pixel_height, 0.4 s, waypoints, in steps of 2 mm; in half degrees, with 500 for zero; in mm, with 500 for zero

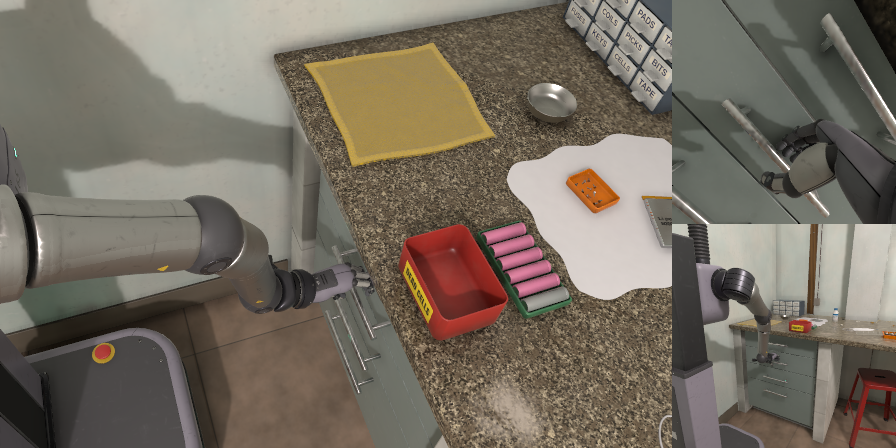R 94 966 564, 47 86 17, 81 -50 30, 33, tips 13 17 104, 17 63 105, 3 63 106, -10 63 102. Camera 1524, 5 81 59, 100 -7 0

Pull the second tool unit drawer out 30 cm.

R351288278500500500489t500505500i500495500m500494499r500495500
